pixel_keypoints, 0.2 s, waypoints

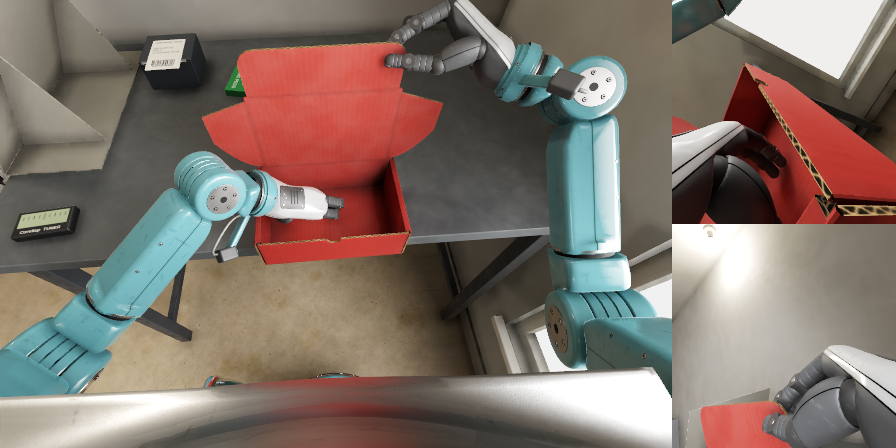R 72 -211 398, -95 22 22, -23 -97 -5, 0, tips 19 40 124, 21 55 127, 4 48 123. L -52 -16 591, -1 13 99, -100 8 -2, 72, tips 12 -3 124, 19 -93 124, 4 -89 125. Base. Camera 1368, 0 -51 -86

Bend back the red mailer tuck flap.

R657211501558272511554247503t498521491i498479491m500497499 L465471521450493516491488517t504497500i502505501m500500500
